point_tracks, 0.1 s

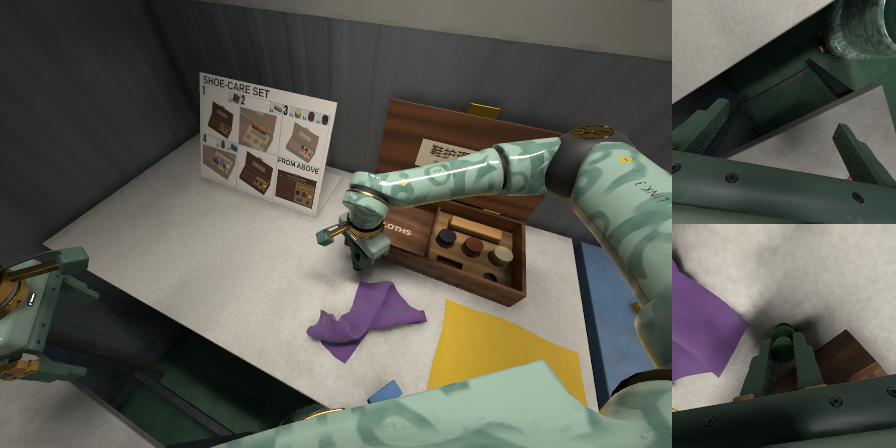R 55 82 585, 0 62 78, -58 -64 50, 20. L -390 164 377, 0 61 79, 39 73 -56, 110. Base. Head -12 52. Camera 1348, 0 -61 -79
0: (363.0, 226.9, 0.491)
1: (363.9, 263.9, 0.575)
2: (353.2, 251.9, 0.595)
10: (-6.6, 301.9, 0.283)
11: (70.0, 376.2, 0.341)
12: (86.7, 292.5, 0.414)
base: (0.000, 0.000, 0.000)
head: (-0.210, 0.909)

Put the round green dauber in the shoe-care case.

0: (363.1, 225.6, 0.488)
1: (361.2, 259.9, 0.577)
2: (355.8, 253.9, 0.587)
10: (-3.8, 301.6, 0.283)
11: (70.9, 376.3, 0.341)
12: (89.5, 292.0, 0.415)
head: (-0.209, 0.909)
